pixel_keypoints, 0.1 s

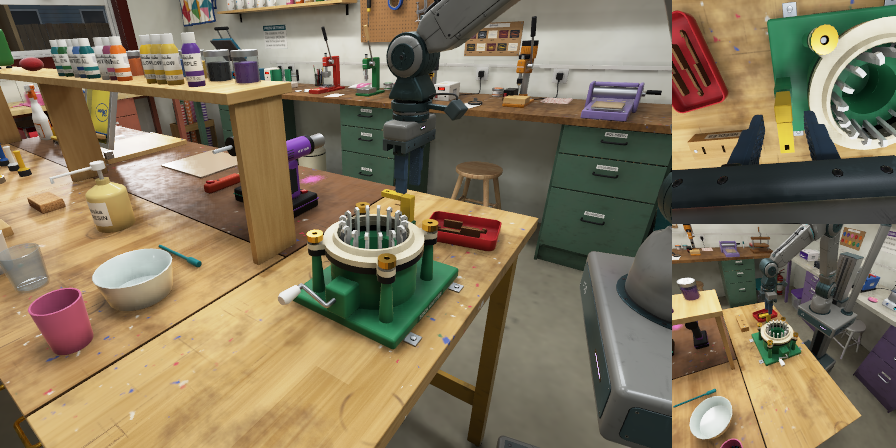R 137 -79 750, 4 89 45, -63 37 -69, 41. Camera 1312, -4 -89 -44

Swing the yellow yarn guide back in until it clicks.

R573342501578430501564444500
